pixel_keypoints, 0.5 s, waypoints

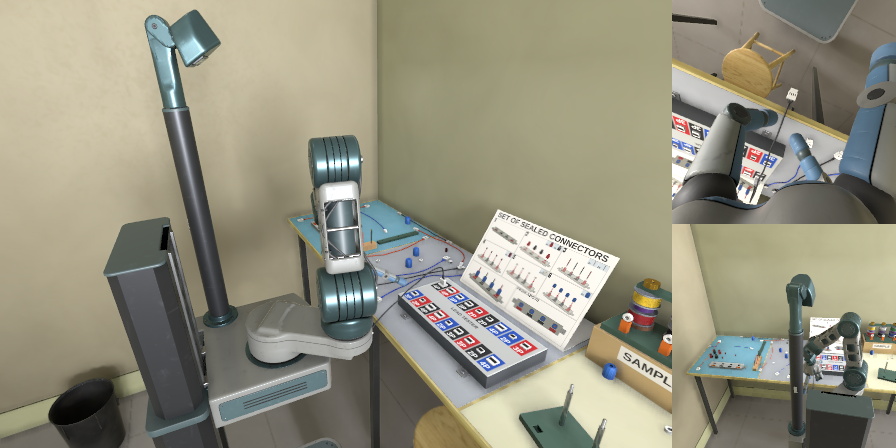R 79 217 1066, 32 87 38, -2 -39 92, 29, tips 0 -24 158, 124 0 138, 0 24 157, -124 0 138. Base. Camera 731, -5 -91 -40

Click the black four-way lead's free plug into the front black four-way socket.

R520607539534658550529645540t500500500i500500500m500501501r500500500 B500500500
